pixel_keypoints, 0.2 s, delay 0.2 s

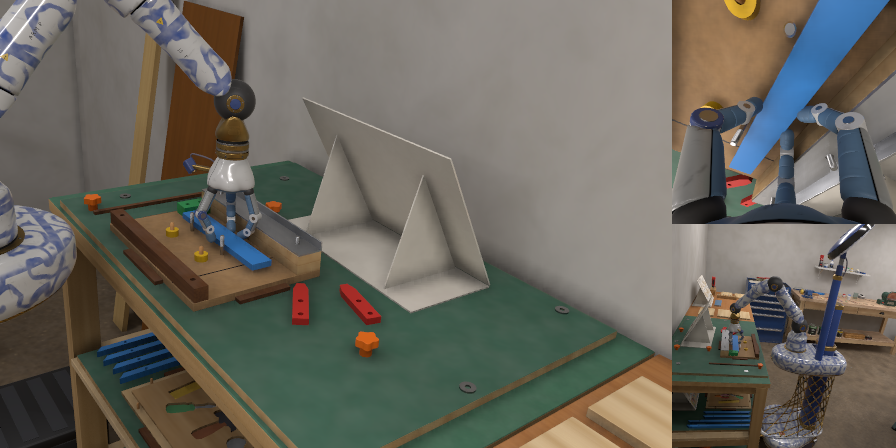R -204 16 1308, -10 94 33, 78 -13 60, 39, tips 0 -35 147, 18 16 143, -18 16 144. Base. Camera 593, 8 -92 -39

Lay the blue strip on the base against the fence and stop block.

R395425502382518506402514499t500515495i497493497m505492497
